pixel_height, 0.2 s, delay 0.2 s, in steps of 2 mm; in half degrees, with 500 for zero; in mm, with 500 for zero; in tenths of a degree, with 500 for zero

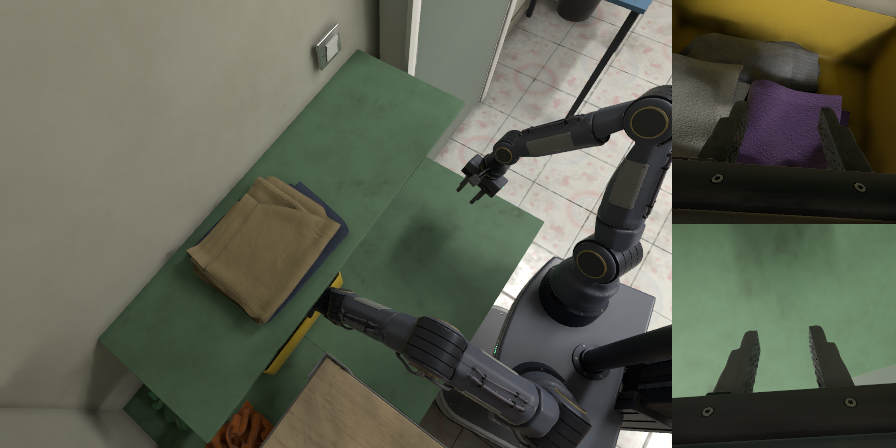R 271 1167 586, -32 95 -7, -68 -17 71, 40. L -245 1172 325, -72 57 39, 45 -4 89, 57. Base. Camera 2070, -9 91 40, 100 10 0

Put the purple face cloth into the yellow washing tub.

R466193451 L296281455523484489509 B500500500
